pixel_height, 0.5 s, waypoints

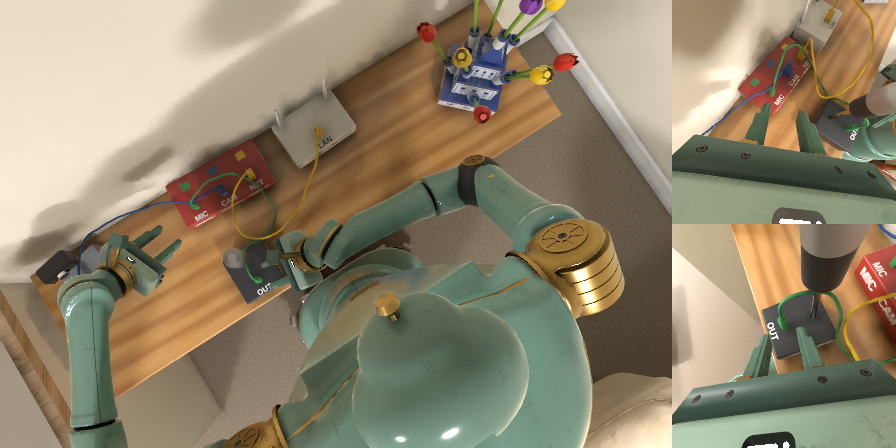R -131 1133 -5, -62 74 -26, -38 1 92, 36. L -330 1053 64, 39 74 55, 81 0 -58, 36. Base. Camera 1227, 0 100 9, 100 0 0

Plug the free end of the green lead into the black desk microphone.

R305255151500500500500 L165238174 B500500500
